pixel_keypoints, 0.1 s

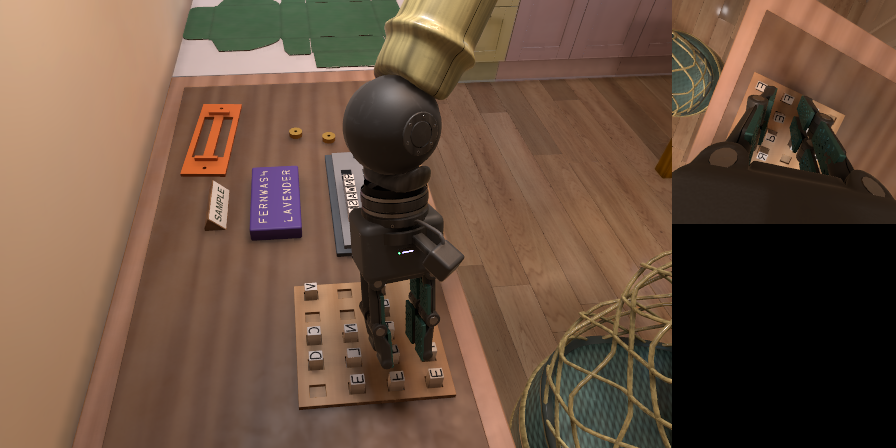R 68 121 560, 8 90 42, -97 17 -18, 30. Camera 555, 1 -71 -70

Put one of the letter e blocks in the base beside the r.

R558522505583662505540676506
